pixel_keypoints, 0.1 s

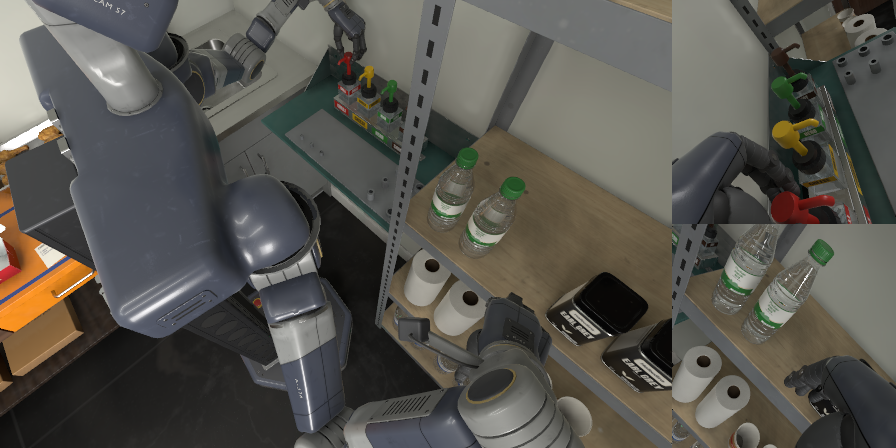R 208 166 486, 6 49 87, 58 -73 36, 96, tips 15 -12 123, 21 106 124, 4 106 125, -13 107 122, -28 104 102. L 39 -503 1009, 4 53 85, -85 -42 30, 20, tips 15 -28 124, 24 -62 125, 6 -62 124, -11 -43 56, -22 -42 50. Base. Camera 1744, -7 -48 -87

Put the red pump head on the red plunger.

R673639501 L512188501508249499515253503t500499499i500501499m500500500r500500500l501500500 B500500500
